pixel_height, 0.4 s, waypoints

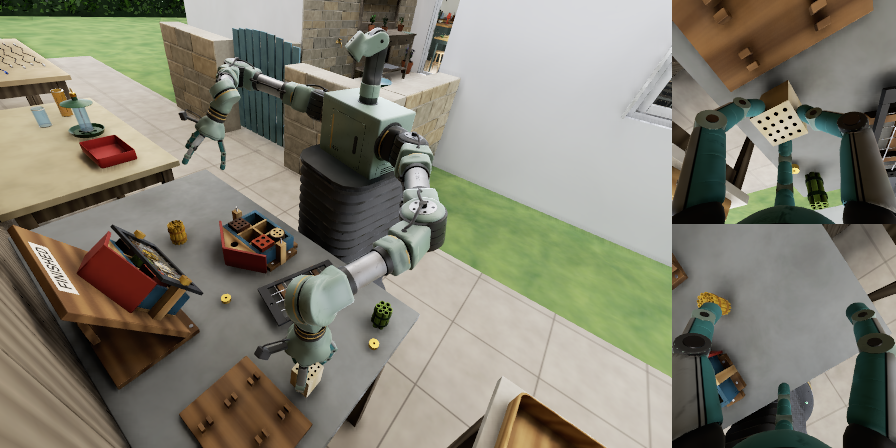R -420 540 967, -41 88 -22, 17 31 93, 142, tips 0 -82 147, 71 41 147, -71 41 147. L 9 657 312, 0 100 0, -80 0 60, 45, tips 0 25 145, 30 -15 146, -30 -15 146. Base. Camera 738, 7 63 77, 99 -11 0

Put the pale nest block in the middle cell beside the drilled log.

R199156198t500500500m500500500 L301328173500501500485t500487495i477508492m523508492 B500500500
